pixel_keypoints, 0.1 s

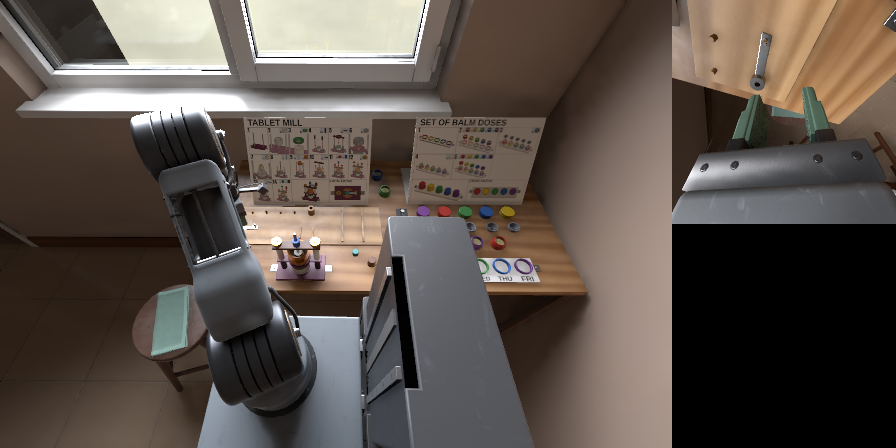R -303 -18 880, 1 59 81, 53 69 -50, 40. Base. Head -89 54. Camera 1547, 0 -58 -81

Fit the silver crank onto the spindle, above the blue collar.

R385453545392481538402498545 B500500500
